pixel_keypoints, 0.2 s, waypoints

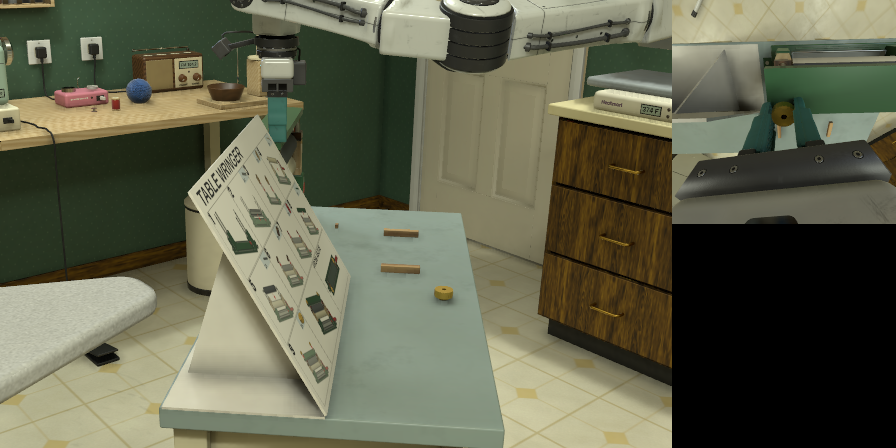R -95 -149 1338, -2 94 33, -8 -33 94, 27. Base. Camera 517, 2 -95 -32

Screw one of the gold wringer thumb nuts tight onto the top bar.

R440250499436366496445356502 B500500500
